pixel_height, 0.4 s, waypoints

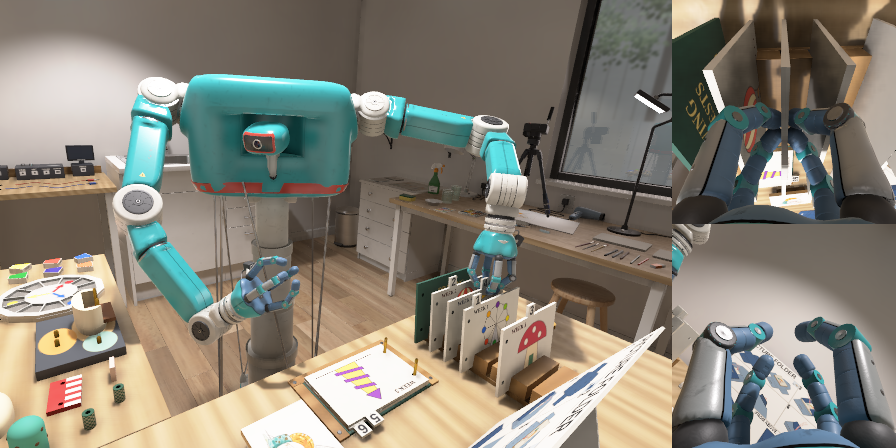R -76 290 628, 75 -64 -18, -35 -14 -93, 30, tips 0 -22 123, 21 0 123, 0 21 124, -22 0 123. L 345 345 718, -7 98 -17, 98 4 -17, 8, tips 0 11 120, 10 0 119, 0 -10 119, -11 0 119. Base. Camera 477, 1 29 96, 100 -5 0

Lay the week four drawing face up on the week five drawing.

R286273188t500501500i500500499m500500500r500500500 L487283146500500500492t500487492i479500485m500520486r521500485 B500500500
